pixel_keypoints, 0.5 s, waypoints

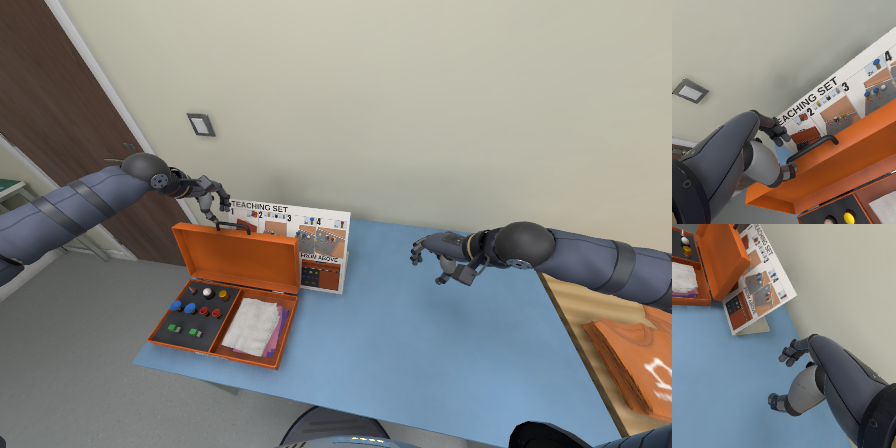R 224 110 544, 1 70 72, -52 -61 59, 51, tips 15 13 124, 24 80 125, 6 80 125, -10 40 66, -22 39 59. L -333 -30 641, -1 71 70, -17 69 -71, 33, tips 15 -24 124, 24 -72 125, 6 -72 125, -10 -40 65, -21 -39 59. Base. Head -3 46. Camera 751, 0 -70 -72

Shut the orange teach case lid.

R607518500603585496579550504t500500500i500500500m500500500r500500500l500500500 L369434519381494522389479512t500500501i500502501m500502501r500500501l500500501 B500500500 E502500
